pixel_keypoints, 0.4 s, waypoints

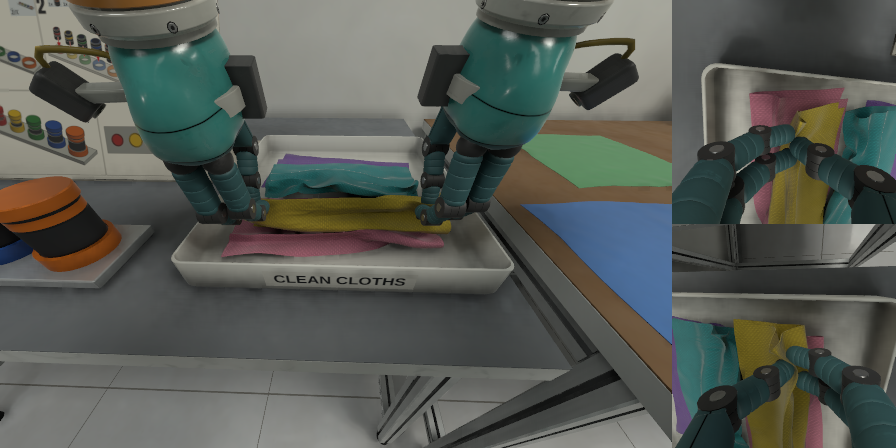R 102 -30 245, -2 56 82, 3 83 -56, 0, tips 0 0 144, 12 10 147, -12 16 144. L -90 -17 236, -1 56 83, -3 -83 56, 0, tips 0 14 143, 12 1 143, -12 4 144. Base. Head 0 40. Camera 196, 0 -77 -64

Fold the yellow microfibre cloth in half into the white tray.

R660283509591455501596475500t500512494i500487494m500496499 L352298484414472487410494485t500494497i500503499m500507496 B500500500
